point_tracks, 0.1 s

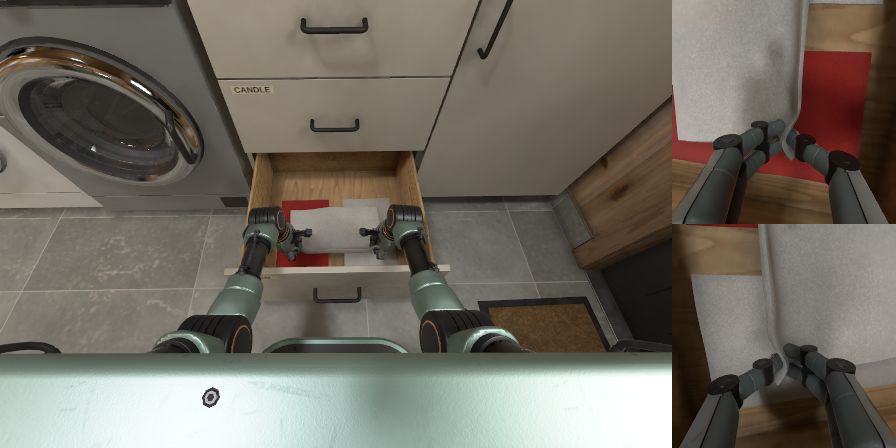R 127 73 921, -17 36 92, 0 -93 37, 0, tips 0 -8 144, 12 7 146, -12 7 145. L -126 77 918, 17 36 92, 4 93 -37, 0, tips 0 9 145, 12 -6 146, -12 -5 147. Base. Head 0 60. Camera 996, 0 -50 -87
0: (387.5, 233.4, 0.811)
1: (375.1, 248.9, 0.918)
2: (374.8, 242.9, 0.925)
3: (0.000, -0.008, 0.144)
4: (0.012, 0.007, 0.146)
5: (-0.012, 0.007, 0.145)
10: (282.2, 235.1, 0.808)
11: (295.0, 250.3, 0.915)
12: (295.1, 244.2, 0.922)
13: (0.000, 0.009, 0.145)
14: (0.012, -0.006, 0.146)
15: (-0.012, -0.005, 0.147)
base: (0.000, 0.000, 0.000)
head: (-0.002, 1.048)

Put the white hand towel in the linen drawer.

0: (387.8, 233.6, 0.812)
1: (375.5, 249.3, 0.918)
2: (375.2, 243.1, 0.925)
3: (0.000, 0.010, 0.133)
4: (0.012, -0.007, 0.138)
5: (-0.012, -0.004, 0.139)
10: (281.8, 235.3, 0.809)
11: (294.7, 250.5, 0.915)
12: (294.8, 244.4, 0.922)
13: (0.000, -0.012, 0.132)
14: (0.012, 0.007, 0.138)
15: (-0.012, 0.009, 0.138)
head: (-0.002, 1.046)
